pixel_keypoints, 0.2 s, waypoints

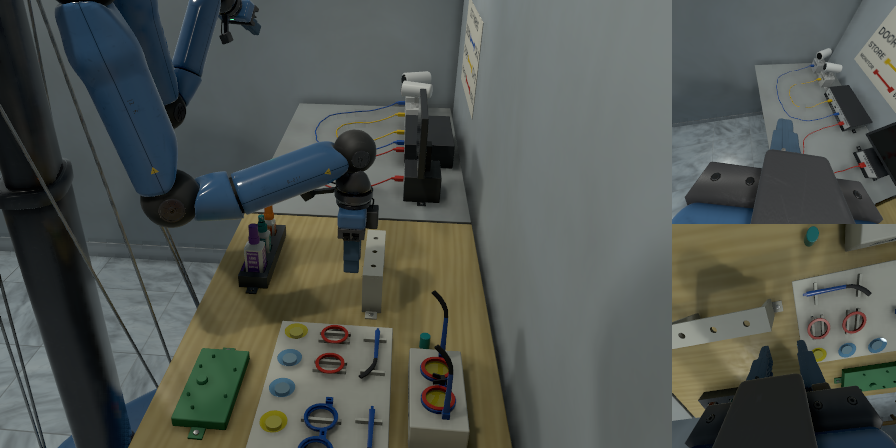R 31 68 1153, -1 87 49, -11 49 -86, 37. L -220 -534 1643, 36 14 92, 90 22 -39, 0. Base. Camera 766, 0 -87 -49

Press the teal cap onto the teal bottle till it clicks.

R541489482540560483539585482 L396177500 B500500500
